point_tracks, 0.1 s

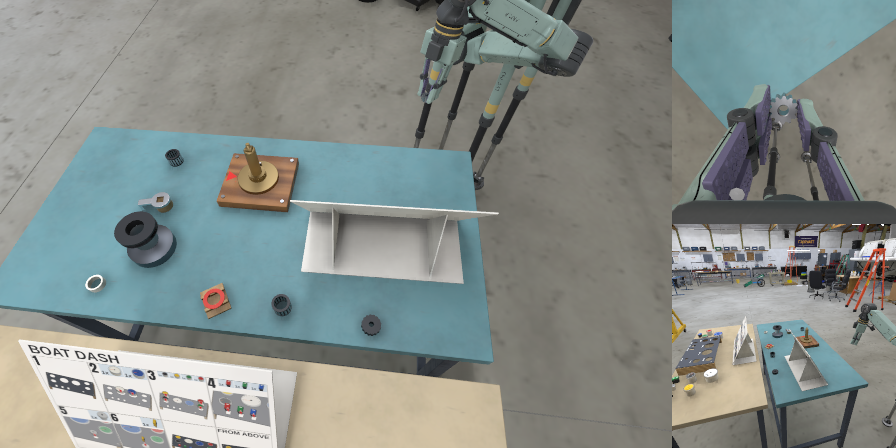R 245 -351 938, -9 63 77, -74 -56 37, 23. Base. Camera 858, -3 -53 -85
0: (441.9, 44.5, 0.846)
1: (434.1, 94.0, 0.931)
2: (420.4, 87.2, 0.946)
base: (0.000, 0.000, 0.000)

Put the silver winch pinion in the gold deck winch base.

0: (441.7, 44.7, 0.846)
1: (433.0, 93.7, 0.932)
2: (421.1, 87.7, 0.945)
base: (0.019, -0.033, 0.030)
